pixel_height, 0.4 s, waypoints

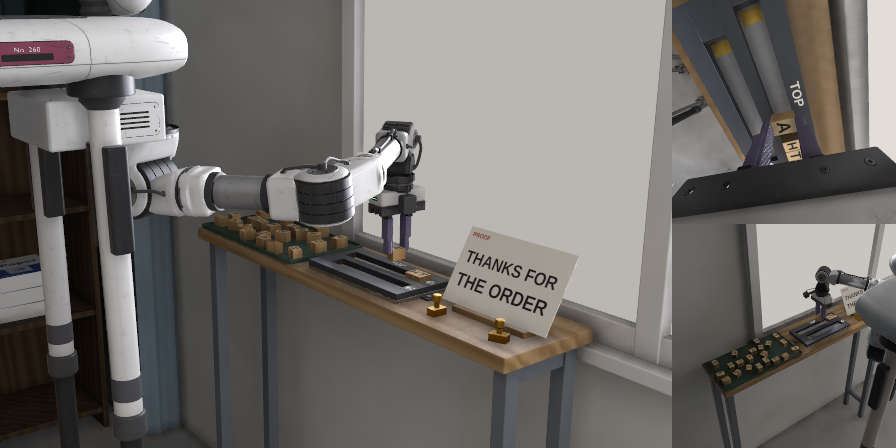R 124 493 1721, 0 100 1, 84 0 55, 31. Base. Camera 564, 0 25 97, 100 0 0

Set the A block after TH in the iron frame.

R405252064499493500490
